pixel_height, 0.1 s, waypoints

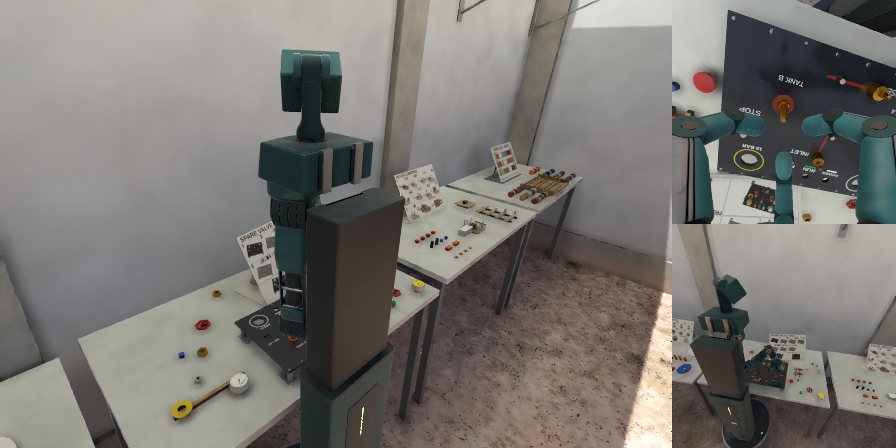R 33 757 1053, 0 100 1, -85 0 -52, 42, tips 0 -30 136, 26 15 136, -25 14 136. Base. Camera 899, 2 42 91, 100 -4 0

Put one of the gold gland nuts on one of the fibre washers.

R336292147499500500499i499500500m499500501 B501500500
